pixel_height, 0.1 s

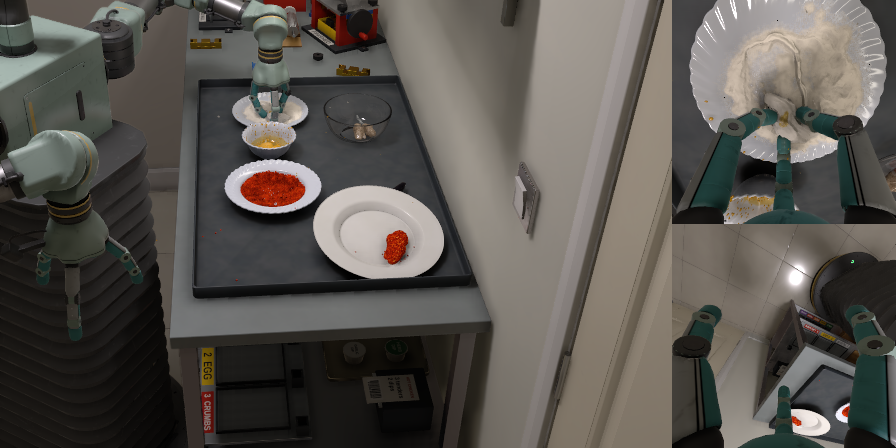R -348 879 1016, 0 100 0, -6 0 100, 142, tips 0 -82 147, 71 41 147, -71 41 147. L -127 1083 1959, 0 100 0, 70 0 72, 29, tips 0 24 148, 14 -9 148, -23 -13 148. Base. Camera 1108, 2 59 81, 100 -3 0

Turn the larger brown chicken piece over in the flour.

R084293229t500499500 L270113024500500500484t500497499i493505498m504503499 B500500500
